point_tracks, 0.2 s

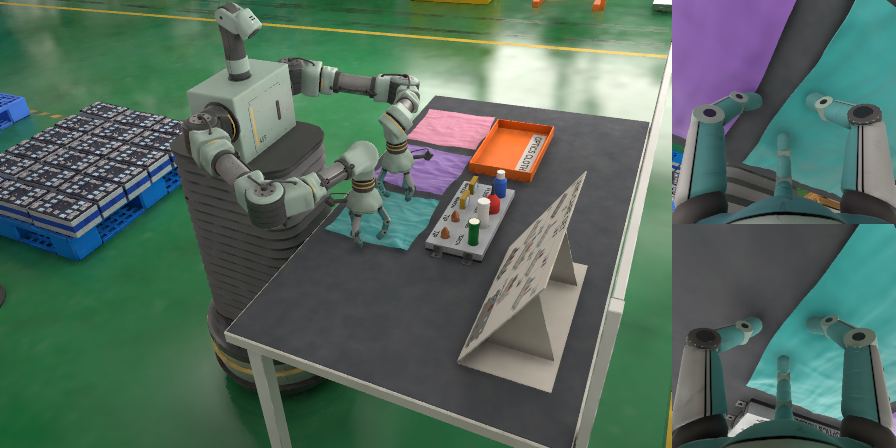R 81 32 1624, 6 84 54, 47 -50 73, 57, tips 0 -37 146, 32 18 146, -32 18 146. L 192 -97 1787, 12 77 62, 53 48 -70, 58, tips 0 37 146, 32 -18 147, -32 -19 146. Base. Camera 990, -9 -81 -58
0: (363.0, 196.5, 1.559)
1: (358.4, 242.1, 1.596)
2: (370.7, 227.5, 1.652)
3: (0.000, -0.037, 0.146)
4: (0.032, 0.018, 0.146)
5: (-0.032, 0.018, 0.146)
10: (396.7, 156.8, 1.713)
11: (406.9, 196.3, 1.760)
12: (391.3, 184.9, 1.814)
13: (0.000, 0.037, 0.146)
14: (0.032, -0.018, 0.147)
15: (-0.032, -0.019, 0.146)
base: (0.000, 0.000, 0.000)

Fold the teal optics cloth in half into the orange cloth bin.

0: (363.3, 197.4, 1.563)
1: (360.0, 241.1, 1.605)
2: (369.4, 230.1, 1.648)
3: (0.000, -0.033, 0.147)
4: (0.028, 0.017, 0.147)
5: (-0.028, 0.016, 0.147)
10: (396.6, 158.0, 1.714)
11: (404.9, 195.9, 1.768)
12: (393.1, 187.2, 1.809)
13: (0.000, 0.032, 0.146)
14: (0.028, -0.016, 0.147)
15: (-0.028, -0.016, 0.146)
